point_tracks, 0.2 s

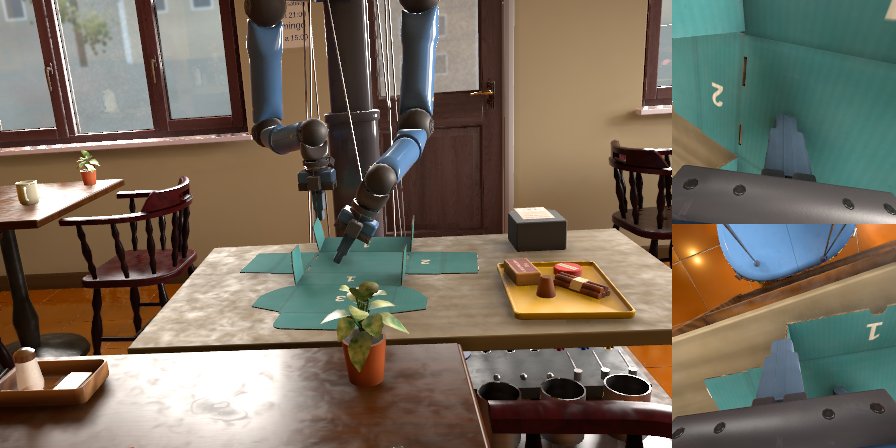R -43 -23 1638, 7 96 26, 98 -2 -22, 0. L 8 83 1504, -44 84 32, 88 48 -6, 0. Base. Camera 484, -7 -96 -26
0: (315.5, 170.5, 1.606)
1: (315.5, 214.4, 1.640)
2: (322.7, 214.2, 1.636)
10: (359.9, 215.5, 1.465)
11: (341.6, 258.3, 1.503)
12: (334.6, 254.4, 1.504)
base: (0.000, 0.000, 0.000)

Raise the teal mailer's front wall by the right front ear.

0: (313.1, 169.7, 1.581)
1: (313.0, 214.3, 1.614)
2: (320.6, 214.2, 1.610)
10: (359.5, 220.6, 1.468)
11: (341.9, 263.3, 1.507)
12: (334.7, 259.5, 1.508)
